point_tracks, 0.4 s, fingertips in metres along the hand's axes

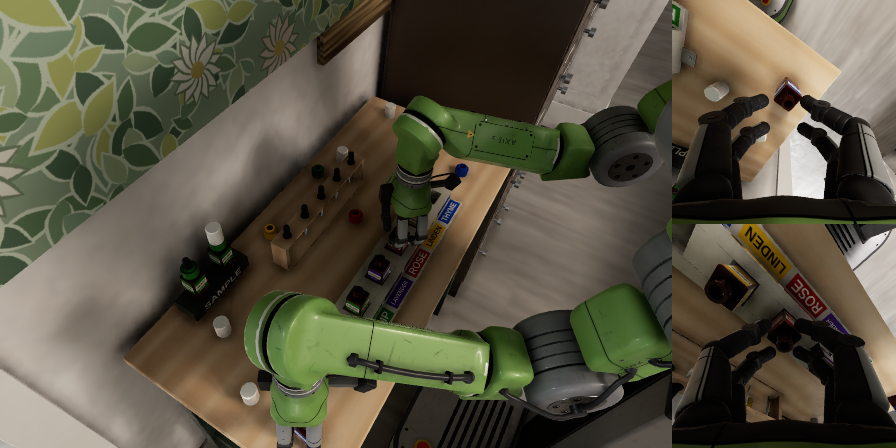R 123 15 872, -3 63 78, 24 76 -60, 24, tips 19 -20 146, 18 19 146, -18 18 146, -18 -18 146. L -46 262 634, -2 62 79, -3 78 -62, 34, tips 18 25 146, 18 -25 146, -18 -25 146, -18 25 146. Base. Camera 763, 2 -62 -78
0: (408.7, 187.7, 0.779)
1: (395.0, 222.0, 0.885)
2: (402.4, 239.5, 0.859)
3 thumb: (0.019, -0.020, 0.146)
4 index: (0.018, 0.019, 0.146)
5 middle: (-0.018, 0.018, 0.146)
6 ring: (-0.018, -0.018, 0.146)
10: (299.0, 380.6, 0.540)
11: (300.9, 430.8, 0.617)
12: (303.9, 390.6, 0.651)
13 thumb: (0.018, 0.025, 0.146)
14 index: (0.018, -0.025, 0.146)
15 middle: (-0.018, -0.025, 0.146)
16 ring: (-0.018, 0.025, 0.146)
base: (0.000, 0.000, 0.000)

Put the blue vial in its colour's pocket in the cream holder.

0: (416.8, 135.4, 0.760)
1: (402.1, 174.7, 0.871)
2: (410.0, 195.3, 0.837)
3 thumb: (0.018, -0.024, 0.147)
4 index: (0.018, 0.025, 0.147)
5 middle: (-0.018, 0.025, 0.147)
6 ring: (-0.018, -0.025, 0.147)
10: (302.5, 386.9, 0.539)
11: (306.0, 437.0, 0.615)
12: (305.5, 396.3, 0.649)
13 thumb: (0.018, 0.026, 0.146)
14 index: (0.018, -0.026, 0.146)
